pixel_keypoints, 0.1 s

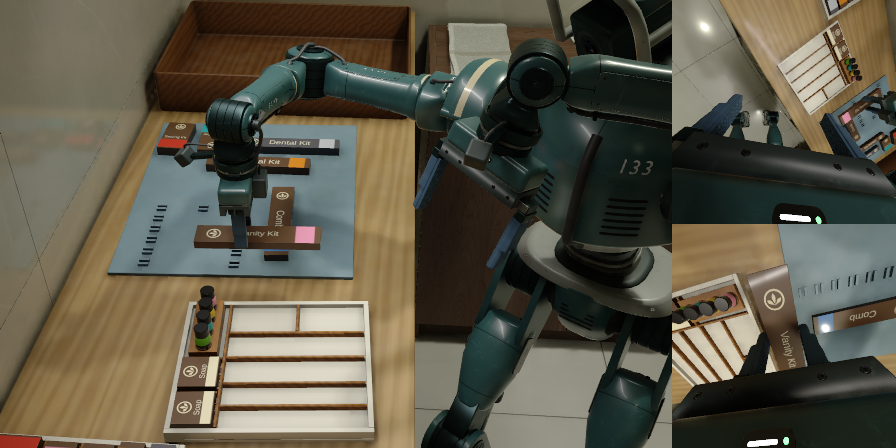R -152 11 1328, 0 78 63, 2 -63 78, 42. L 147 4 971, -31 78 54, -66 -59 47, 110. Base. Camera 956, 0 -78 -62

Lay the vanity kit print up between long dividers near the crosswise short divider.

R411446470414555471418520470 L664378500 B500500500
